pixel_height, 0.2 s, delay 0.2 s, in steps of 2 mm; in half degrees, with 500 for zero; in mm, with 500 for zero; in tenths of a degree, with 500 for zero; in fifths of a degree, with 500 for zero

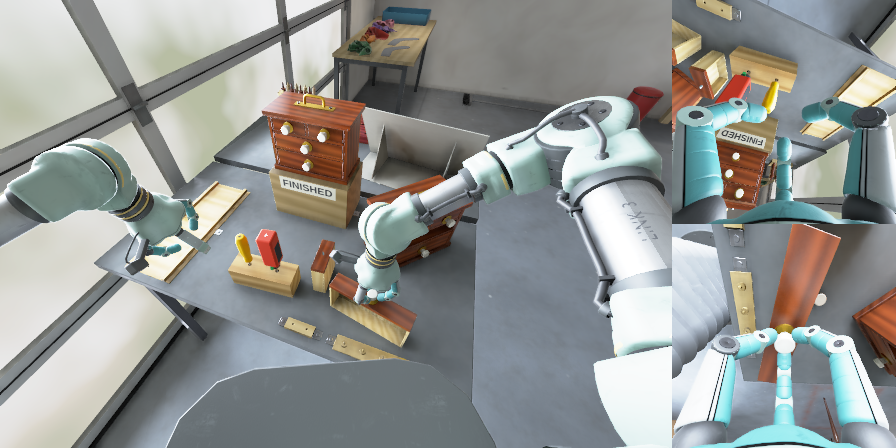R 86 583 314, 0 100 0, 73 0 68, 21, tips 0 -17 146, 16 10 147, -17 10 146. L -300 443 359, 12 95 29, -85 25 -46, 43, tips 0 30 132, 26 -14 132, -25 -15 132. Base. Head -4 47. Camera 1509, 0 73 68, 100 0 0

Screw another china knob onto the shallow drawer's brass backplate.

R371293462500499500508t500495500i504502500m497502500 L192240533500500500499t500500500i500500500m500500500 B500500500 E500500
